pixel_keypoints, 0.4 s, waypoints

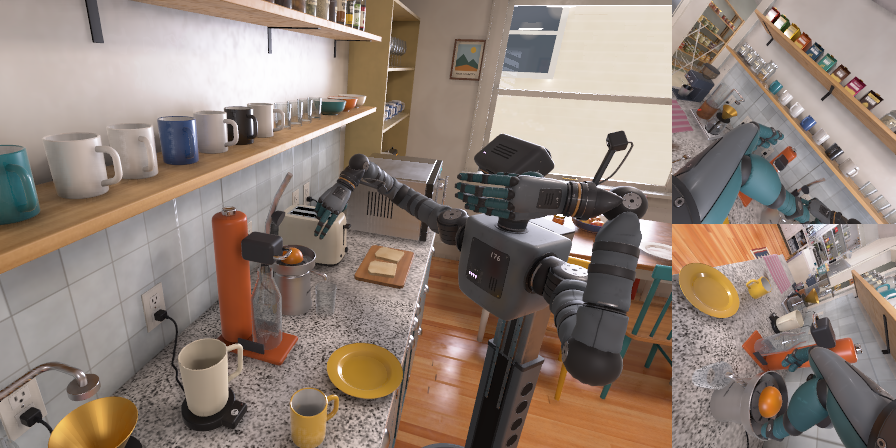R -32 11 1198, -42 78 47, -32 35 -88, 86, tips 15 -4 125, 24 97 125, 6 97 125, -10 40 66, -22 39 59. L 275 -85 726, -57 -27 77, 82 -13 56, 96, tips 15 12 123, 21 -106 124, 4 -106 125, -13 -107 122, -28 -104 102. Camera 759, 4 -92 -39

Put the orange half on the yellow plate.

R486468498477504501463525494t500500500i500500501m500500500r500500500l500500500 L709451500663428500626434500
